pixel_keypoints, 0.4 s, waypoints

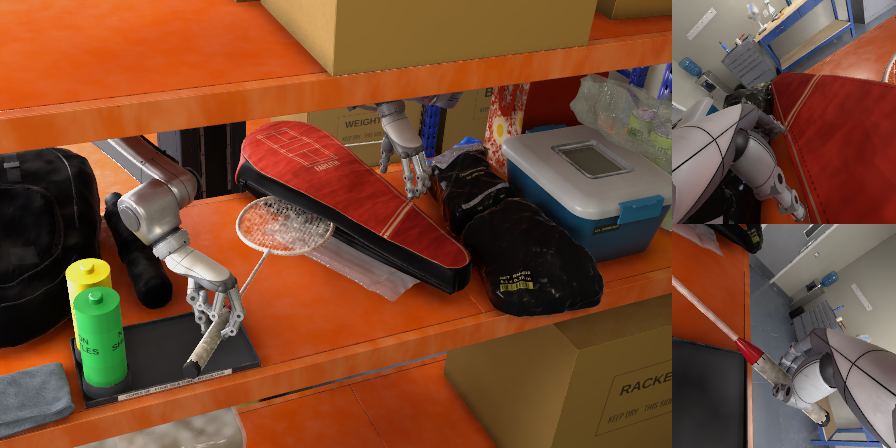R -212 177 1443, -3 97 25, 98 8 -19, 19, tips 17 40 134, 26 75 135, 7 76 135, -11 46 60. L 138 -98 1902, -5 83 55, -56 -48 67, 104, tips 9 10 133, 25 -112 135, 7 -112 135, -12 -113 131. Base. Camera 1064, 5 -83 -55

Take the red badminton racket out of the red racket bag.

R376553500370652499383653501t508543475i497477492m499479491r500499501 L561367497t500501500i500499500m500499500r500499500 B500500500
